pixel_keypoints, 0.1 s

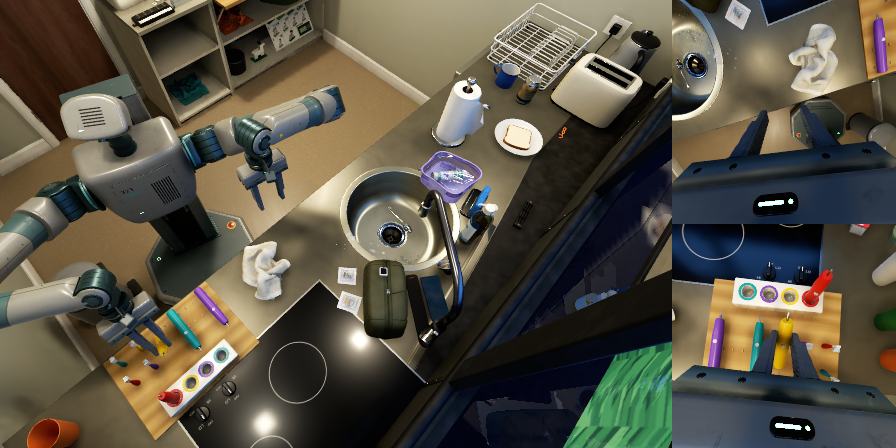R -473 330 994, 25 71 65, -73 58 -36, 25. L -196 -73 1108, 1 54 84, -81 50 -30, 60. Base. Camera 2065, 4 -48 -88

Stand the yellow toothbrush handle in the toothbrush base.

R297642509331685475324694484 L427424500 B500500500
